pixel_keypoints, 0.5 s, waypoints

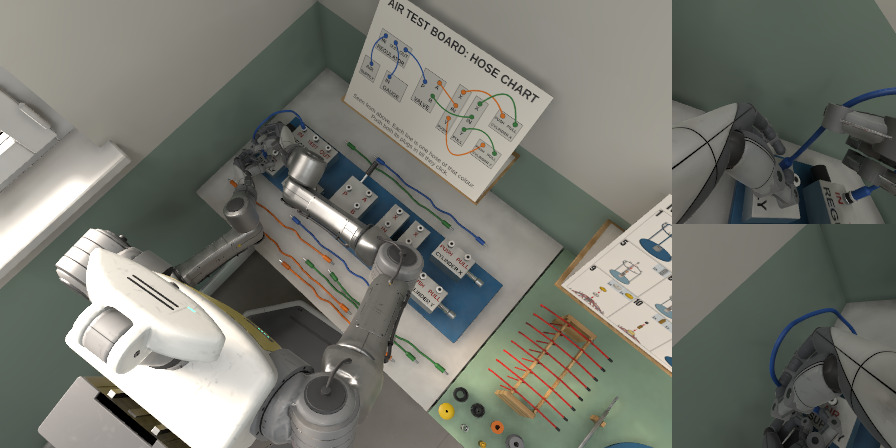R -226 -232 1306, -86 3 50, 24 -85 47, 0, tips 18 41 123, 20 55 124, 7 49 67, -11 47 60. L -208 -207 1394, 63 -57 53, 78 49 -40, 12, tips 16 -31 122, 18 -71 124, 6 -47 80, -11 -44 71. Base. Camera 2036, -7 -31 -95

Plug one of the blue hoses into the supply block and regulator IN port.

R454364499418377499420368499t501513495i502490495m500500501r500499500 L399425500432397501426392499t500500500i500500500m500500500r500500500 B500500500
